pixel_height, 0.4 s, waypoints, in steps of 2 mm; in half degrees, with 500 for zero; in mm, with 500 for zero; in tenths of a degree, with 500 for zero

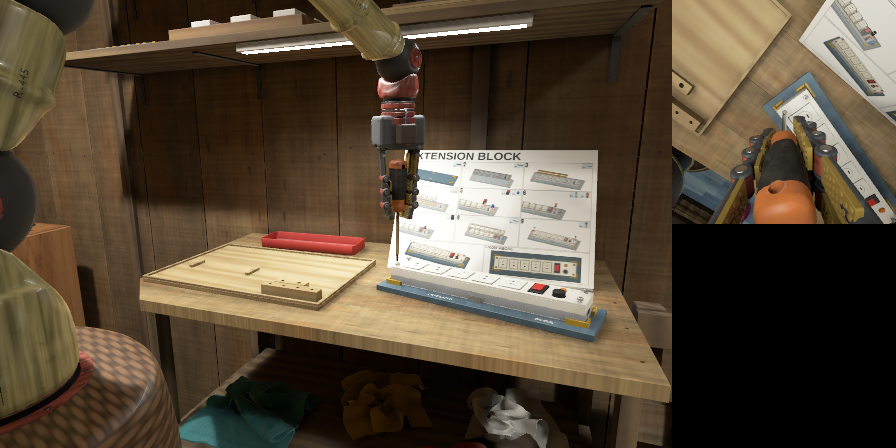R 118 164 879, 0 100 0, 95 0 30, 27. Base. Camera 1130, 0 21 98, 100 2 0

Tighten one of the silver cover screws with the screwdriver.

R397208483500394499473
